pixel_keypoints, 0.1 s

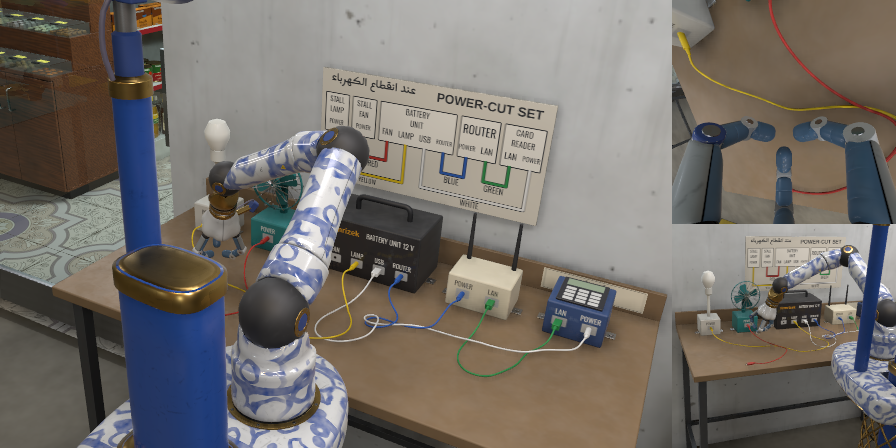R -282 68 1694, -20 65 73, 19 76 -62, 23, tips 0 -19 133, 17 10 133, -17 10 133. Base. Camera 894, 4 -90 -43

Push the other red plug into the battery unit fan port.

R377498486366537483373561483t500500500i500500500m500500500 B500500500
